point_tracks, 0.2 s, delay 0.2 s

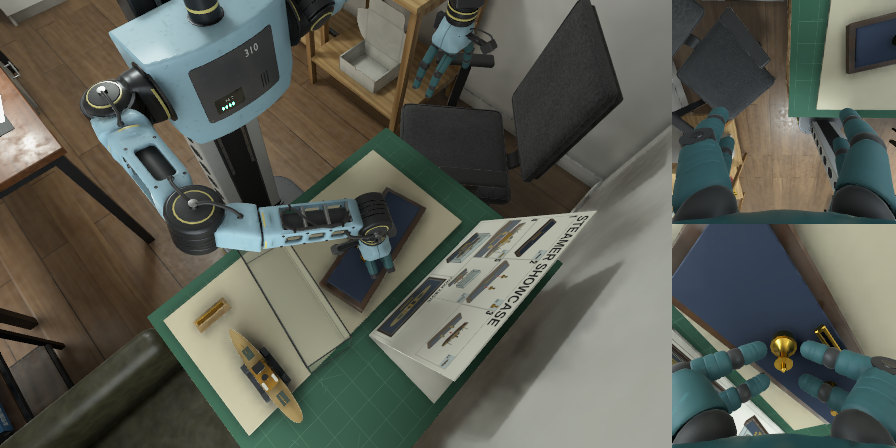R 88 74 884, 10 41 91, -32 -85 42, 28, tips 19 -22 109, 19 22 109, -19 22 109, -19 -22 109. L 242 -344 841, 0 44 90, -72 62 -30, 112, tips 19 66 131, 19 -66 131, -19 -66 131, -19 66 131. Base. Camera 1687, 0 -44 -90
0: (371.3, 235.0, 0.775)
1: (375.4, 262.9, 0.874)
2: (368.1, 245.2, 0.894)
3: (0.019, -0.022, 0.109)
4: (0.019, 0.022, 0.109)
5: (-0.019, 0.022, 0.109)
6: (-0.019, -0.022, 0.109)
10: (456.7, 23.3, 0.733)
11: (422.3, 86.7, 0.821)
12: (458.9, 58.0, 0.861)
13: (0.019, 0.066, 0.131)
14: (0.019, -0.066, 0.131)
15: (-0.019, -0.066, 0.131)
16: (-0.019, 0.066, 0.131)
base: (0.000, 0.000, 0.000)

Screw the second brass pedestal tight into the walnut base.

0: (369.1, 233.4, 0.778)
1: (375.9, 251.2, 0.888)
2: (356.4, 247.3, 0.893)
3: (0.019, -0.023, 0.109)
5: (-0.019, 0.022, 0.108)
10: (456.9, 23.1, 0.732)
11: (422.4, 86.6, 0.820)
12: (459.1, 57.9, 0.860)
